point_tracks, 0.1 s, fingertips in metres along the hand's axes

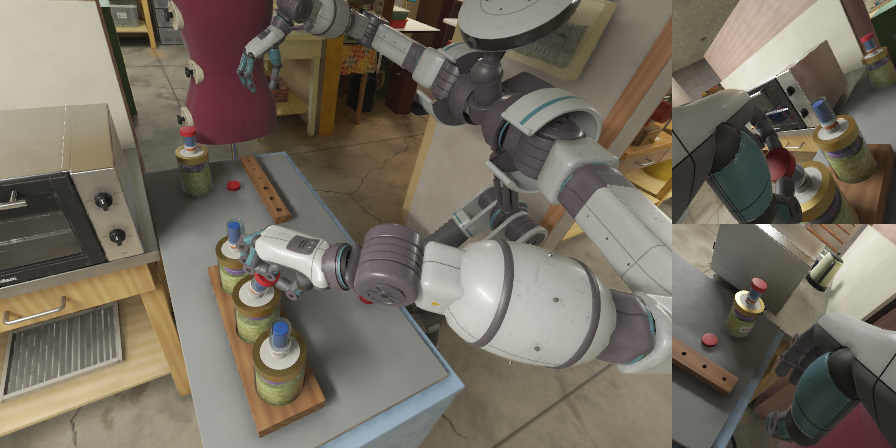R -236 -444 1125, -12 75 65, -85 26 -45, 47, tips 22 24 153, 34 91 155, 9 92 155. L -123 93 608, -48 54 69, 81 58 10, 20, tips 24 -30 133, 25 -86 135, 8 -56 79. Camera 673, 11 -76 -64
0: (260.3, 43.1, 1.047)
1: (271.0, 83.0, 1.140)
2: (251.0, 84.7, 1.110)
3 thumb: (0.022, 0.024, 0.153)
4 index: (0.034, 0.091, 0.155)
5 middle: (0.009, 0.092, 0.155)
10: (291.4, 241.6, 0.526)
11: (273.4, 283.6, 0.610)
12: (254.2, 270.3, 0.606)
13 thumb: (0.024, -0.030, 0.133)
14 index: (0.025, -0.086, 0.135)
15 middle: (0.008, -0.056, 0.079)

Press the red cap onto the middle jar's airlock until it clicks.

0: (260.2, 43.1, 1.047)
1: (270.9, 83.1, 1.140)
2: (250.9, 84.8, 1.110)
10: (284.3, 236.1, 0.526)
11: (268.1, 279.7, 0.609)
12: (255.6, 271.9, 0.607)
13 thumb: (0.025, -0.035, 0.132)
14 index: (0.026, -0.079, 0.133)
